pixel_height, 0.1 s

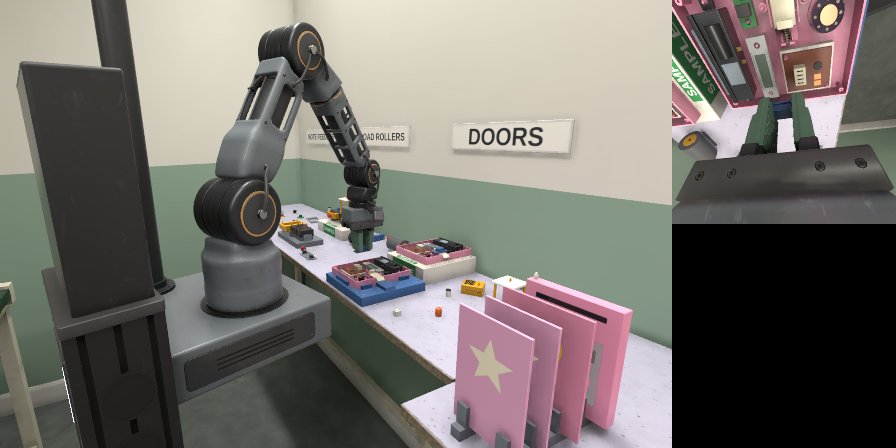R 63 289 961, 0 100 1, -88 0 -48, 19. Base. Camera 385, -1 23 97, 100 2 0

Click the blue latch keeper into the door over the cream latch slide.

R369250094499501500491 B500500500
